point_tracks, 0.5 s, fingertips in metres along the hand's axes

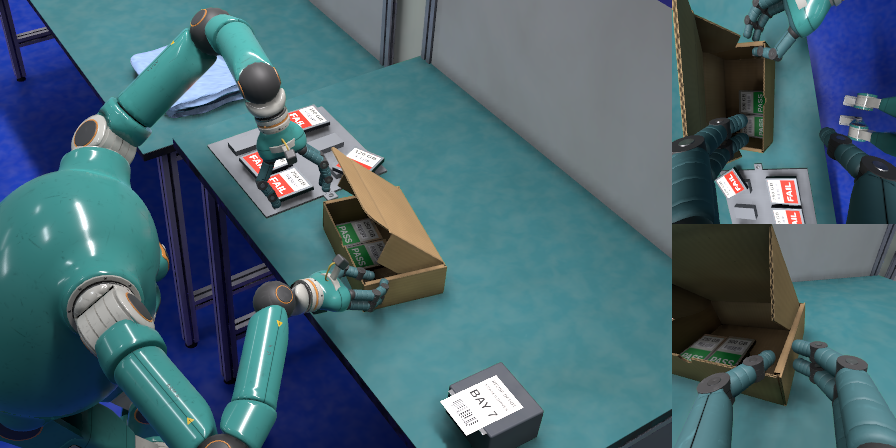R 70 109 1745, 75 -10 66, 58 59 -57, 18, tips 0 -18 145, 12 17 146, -12 17 147. L -68 -61 1745, 27 78 57, -93 37 -6, 79, tips 0 48 146, 12 -48 147, -12 -47 147. Base. Camera 1327, 2 -74 -67
0: (323.9, 291.0, 1.666)
1: (366.4, 274.9, 1.756)
2: (378.7, 287.6, 1.734)
3 thumb: (0.000, -0.018, 0.145)
4 index: (0.012, 0.017, 0.146)
5 middle: (-0.012, 0.017, 0.147)
10: (278.7, 137.2, 1.677)
11: (273.8, 200.3, 1.742)
12: (323.1, 180.7, 1.748)
13 thumb: (0.000, 0.048, 0.146)
14 index: (0.012, -0.048, 0.147)
15 middle: (-0.012, -0.047, 0.147)
base: (0.000, 0.000, 0.000)

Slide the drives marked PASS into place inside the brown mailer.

0: (323.8, 292.3, 1.669)
1: (366.1, 276.4, 1.759)
2: (378.6, 289.2, 1.737)
3 thumb: (0.000, -0.019, 0.146)
4 index: (0.012, 0.017, 0.147)
5 middle: (-0.012, 0.017, 0.146)
10: (304.6, 173.7, 1.737)
11: (292.6, 226.8, 1.817)
12: (340.5, 209.5, 1.827)
13 thumb: (0.000, 0.049, 0.146)
15 middle: (-0.012, -0.048, 0.147)
base: (0.000, 0.000, 0.001)
